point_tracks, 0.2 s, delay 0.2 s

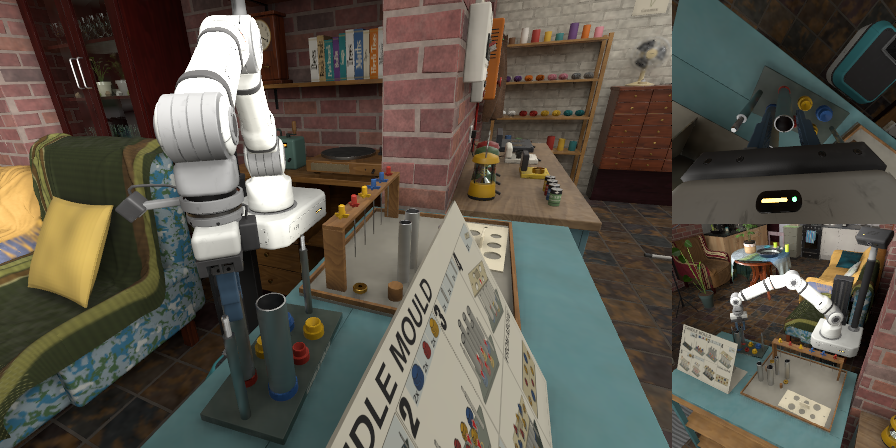R -136 103 440, 5 92 39, -27 -36 89, 34. Base. Camera 416, -5 -92 -39
0: (215.7, 216.8, 0.394)
1: (232.4, 312.7, 0.416)
2: (232.7, 289.4, 0.465)
base: (0.000, 0.000, 0.000)

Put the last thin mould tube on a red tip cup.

0: (214.6, 200.3, 0.387)
1: (231.5, 300.2, 0.407)
2: (232.0, 275.3, 0.461)
